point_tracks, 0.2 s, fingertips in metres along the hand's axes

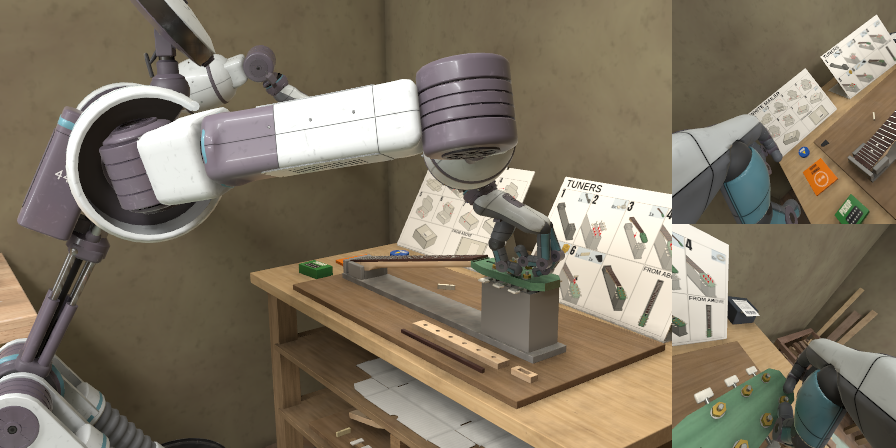R 352 97 1276, 9 98 18, 83 2 -56, 6, tips 24 39 133, 27 77 136, 9 54 92. L -74 -214 1882, 4 97 23, -94 12 -33, 42, tips 22 -16 147, 21 -101 148, 9 -55 93. Base. Camera 566, -4 -97 -23
0: (522.8, 211.7, 1.254)
1: (519.0, 275.1, 1.283)
2: (532.7, 276.1, 1.268)
3 thumb: (0.024, 0.039, 0.133)
4 index: (0.027, 0.077, 0.136)
5 middle: (0.009, 0.054, 0.092)
10: (305.4, 99.6, 1.855)
11: (296.9, 145.2, 1.872)
12: (318.4, 143.4, 1.892)
13 thumb: (0.022, -0.016, 0.147)
14 index: (0.021, -0.101, 0.148)
15 middle: (0.009, -0.055, 0.093)
base: (0.000, 0.000, 0.000)

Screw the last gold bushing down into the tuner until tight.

0: (523.5, 212.0, 1.251)
1: (519.9, 275.8, 1.279)
2: (534.0, 275.7, 1.270)
3 thumb: (0.024, 0.040, 0.133)
4 index: (0.027, 0.076, 0.136)
5 middle: (0.009, 0.054, 0.093)
10: (305.4, 99.4, 1.854)
11: (297.0, 145.0, 1.871)
12: (318.5, 143.2, 1.892)
13 thumb: (0.021, -0.016, 0.147)
15 middle: (0.009, -0.055, 0.092)
